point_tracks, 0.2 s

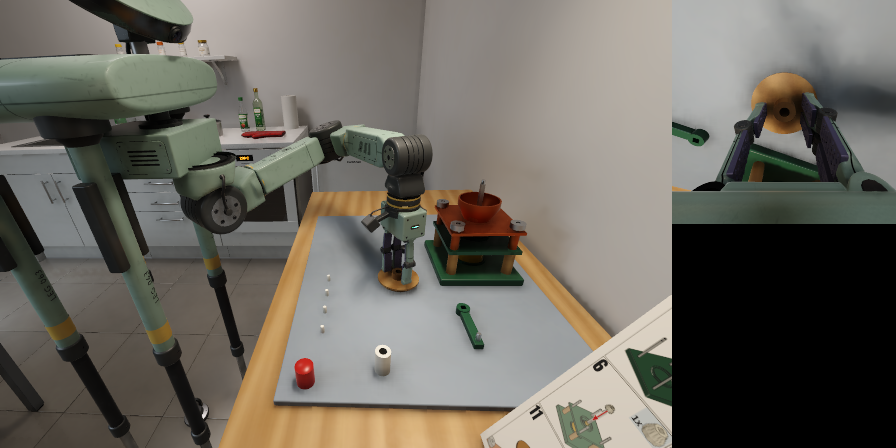R 135 97 656, 4 89 45, -38 -40 83, 44. Base. Camera 429, -4 -89 -45
0: (401.2, 217.7, 0.602)
1: (406.6, 276.2, 0.629)
2: (390.1, 260.6, 0.683)
base: (0.000, 0.000, 0.000)

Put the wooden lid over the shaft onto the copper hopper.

0: (401.1, 217.8, 0.602)
1: (403.3, 273.2, 0.639)
2: (393.0, 263.4, 0.673)
